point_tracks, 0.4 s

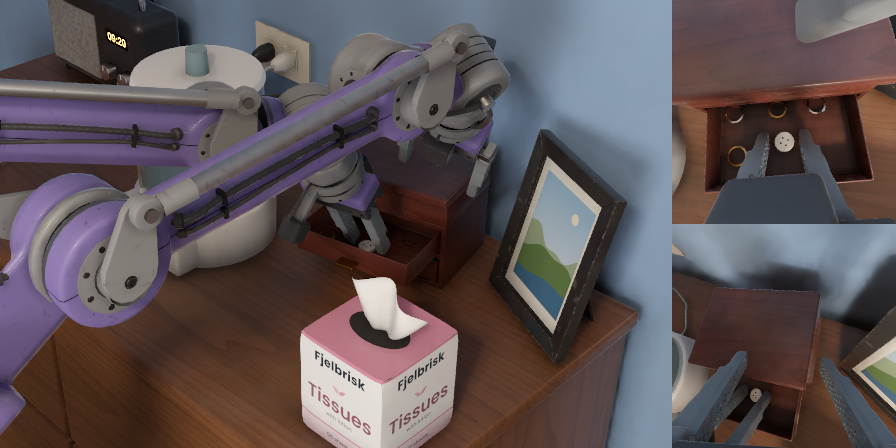R 121 -64 1300, -1 35 94, 87 46 -17, 79. L 37 17 1344, 26 49 83, 85 30 -44, 31. Camera 823, 0 -83 -55
0: (449.6, 123.0, 1.188)
1: (401.6, 148.7, 1.309)
2: (476.6, 187.3, 1.292)
10: (340.4, 185.9, 1.244)
11: (384.2, 244.0, 1.332)
12: (347.6, 230.9, 1.355)

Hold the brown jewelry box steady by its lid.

0: (449.7, 123.0, 1.188)
1: (401.7, 148.7, 1.309)
2: (476.6, 187.4, 1.292)
10: (333.6, 167.4, 1.220)
11: (379.8, 227.5, 1.308)
12: (342.5, 214.9, 1.331)
